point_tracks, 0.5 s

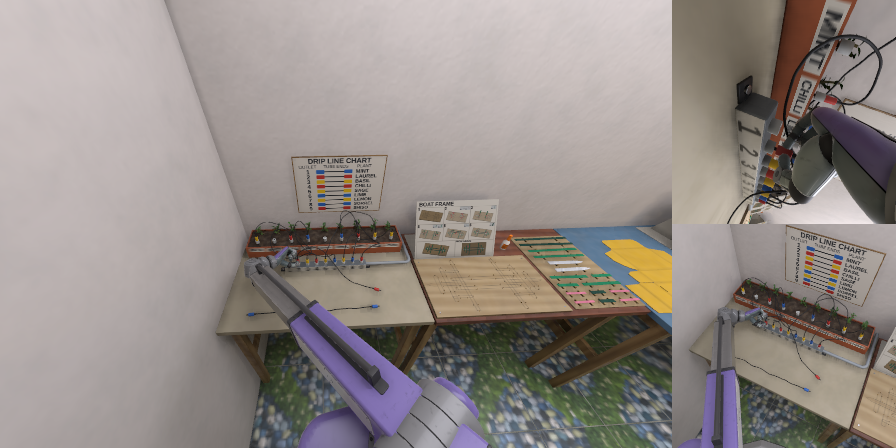R -174 179 1082, 91 28 31, -5 -65 76, 0, tips 15 37 104, 19 57 103, 7 33 70, -8 29 64, -17 31 56. Base. Camera 894, 0 -76 -64
0: (274.2, 254.0, 1.045)
1: (298.8, 261.6, 1.074)
2: (299.0, 258.4, 1.089)
3: (0.015, 0.037, 0.104)
4: (0.019, 0.057, 0.103)
5: (0.007, 0.033, 0.070)
6: (-0.008, 0.029, 0.064)
7: (-0.017, 0.031, 0.056)
base: (0.000, 0.000, 0.000)

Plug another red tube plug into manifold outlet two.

0: (275.0, 255.0, 1.049)
1: (299.4, 262.6, 1.078)
2: (299.7, 259.4, 1.093)
3: (0.021, 0.060, 0.087)
4: (0.024, 0.037, 0.088)
6: (-0.008, 0.029, 0.062)
